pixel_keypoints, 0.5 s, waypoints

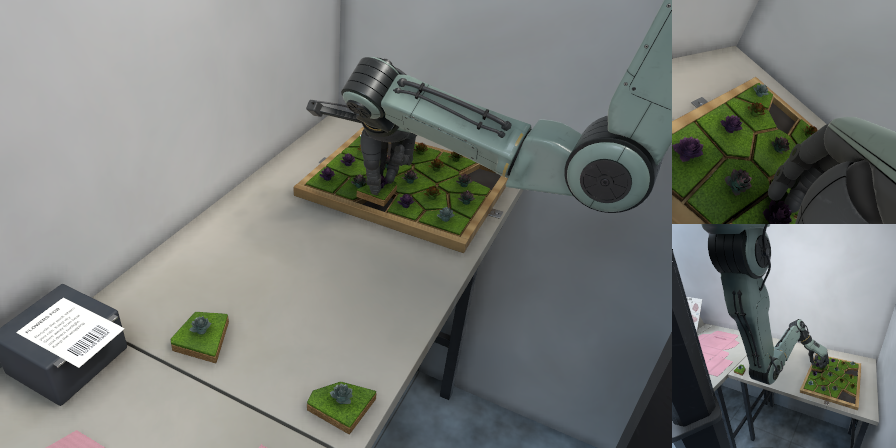R 81 -83 1131, -1 80 59, 41 -54 74, 25, tips 20 34 149, 31 78 150, 8 78 150, -14 51 69. Base. Camera 671, 2 -80 -59

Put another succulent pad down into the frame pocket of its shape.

R547349504541444508545431499t500506499i499496499m500498499r500500500
